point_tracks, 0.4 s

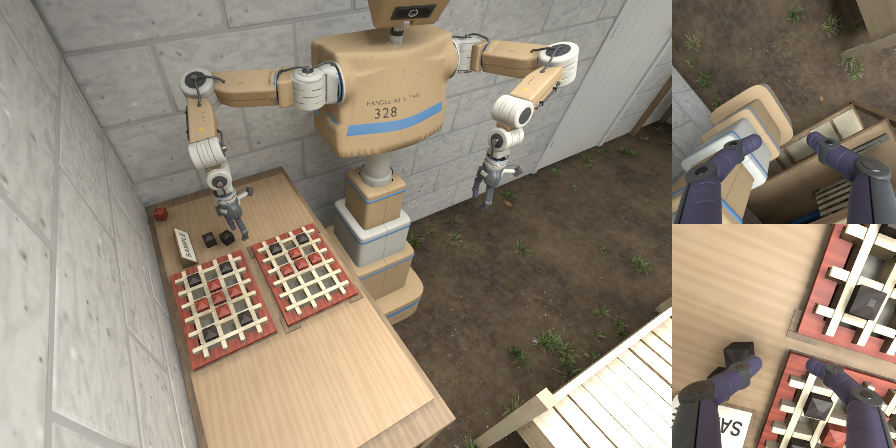R -313 25 1097, 2 67 74, 69 53 -50, 45, tips 0 -31 146, 0 30 146. L 455 -73 1095, -1 68 73, -2 73 -68, 45, tips 0 31 146, 0 -31 146. Base. Camera 1718, 1 -69 -73
0: (228.0, 204.0, 1.009)
1: (232.0, 225.4, 1.114)
2: (242.9, 236.2, 1.081)
3: (0.000, -0.031, 0.146)
4: (0.000, 0.030, 0.146)
10: (490.0, 170.3, 1.007)
11: (479.9, 207.3, 1.073)
12: (474.5, 193.3, 1.117)
13: (0.000, 0.031, 0.146)
14: (0.000, -0.031, 0.146)
base: (0.000, 0.000, 0.000)

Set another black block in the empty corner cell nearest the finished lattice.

0: (214.3, 198.0, 1.040)
1: (217.7, 219.8, 1.143)
2: (229.1, 229.9, 1.113)
3: (0.000, -0.032, 0.146)
4: (0.000, 0.031, 0.146)
10: (490.0, 170.3, 1.007)
11: (479.8, 207.3, 1.073)
12: (474.5, 193.3, 1.117)
